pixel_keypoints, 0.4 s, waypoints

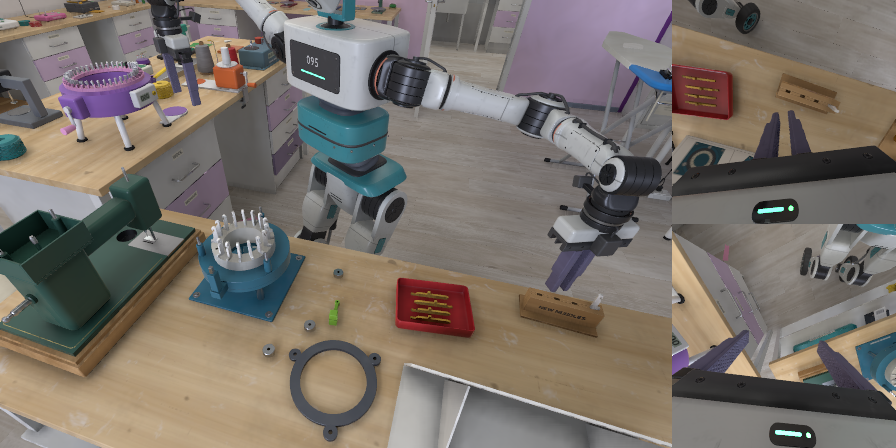R -453 -391 1057, -1 77 64, 66 49 -57, 128. L 458 122 721, -3 77 64, 99 -6 12, 16. Base. Camera 685, 2 -77 -64

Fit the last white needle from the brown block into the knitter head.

R339241500 L799512477767571492764586467 B500500500
